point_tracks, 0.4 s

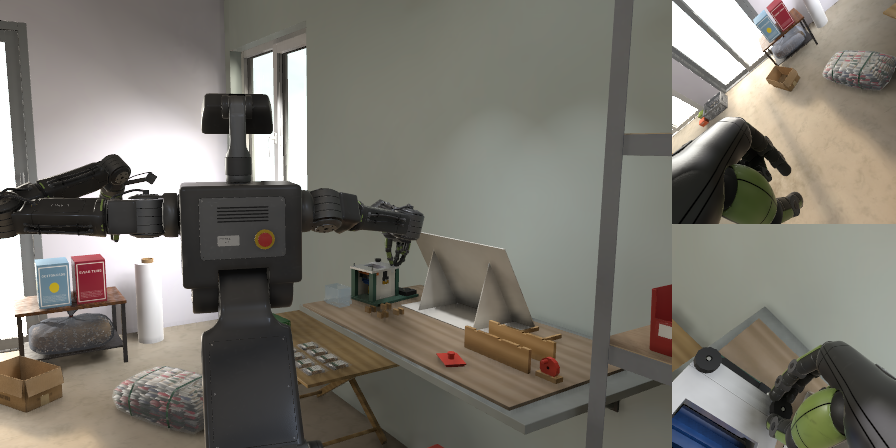R 215 137 2080, -1 99 15, 74 -9 66, 14, tips 15 32 124, 24 58 125, 6 64 125, -10 40 59, -21 41 53. L -635 35 1633, -1 99 14, 57 12 -82, 9, tips 15 -29 124, 15 -64 125, 7 -44 74, -10 -40 66, -22 -39 60. Base. Camera 571, 0 -99 -14
0: (394.8, 228.1, 2.062)
1: (390.8, 261.2, 2.068)
2: (397.1, 259.9, 2.091)
3: (0.015, 0.032, 0.124)
4: (0.024, 0.058, 0.125)
5: (0.006, 0.064, 0.125)
6: (-0.010, 0.040, 0.059)
7: (-0.021, 0.041, 0.053)
10: (111.4, 193.5, 1.616)
11: (114.7, 236.0, 1.621)
12: (112.1, 234.6, 1.645)
13: (0.015, -0.029, 0.124)
14: (0.015, -0.064, 0.125)
15: (0.007, -0.044, 0.074)
16: (-0.010, -0.040, 0.066)
17: (-0.022, -0.039, 0.060)
base: (0.000, 0.000, 0.000)

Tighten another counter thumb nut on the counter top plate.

0: (395.0, 228.3, 2.061)
1: (392.0, 261.1, 2.074)
2: (396.3, 260.5, 2.085)
3: (0.018, 0.059, 0.113)
4: (0.022, 0.045, 0.120)
5: (0.005, 0.048, 0.118)
6: (-0.011, 0.042, 0.056)
7: (-0.021, 0.041, 0.052)
10: (111.3, 193.5, 1.615)
11: (114.6, 236.0, 1.621)
12: (112.1, 234.6, 1.644)
13: (0.015, -0.030, 0.124)
17: (-0.022, -0.040, 0.059)
